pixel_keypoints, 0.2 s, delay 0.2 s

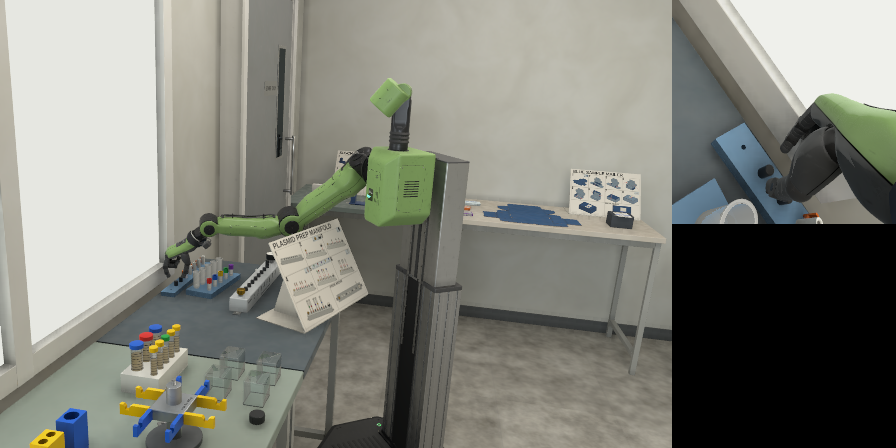R -571 179 2128, -15 90 41, -98 -6 -21, 21, tips 15 21 125, 15 72 126, 6 43 74, -10 41 66. Base. Camera 803, 6 -97 -25

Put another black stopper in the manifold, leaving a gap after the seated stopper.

R342535503344580502338579504t500513500i501486500m500500500r500500500
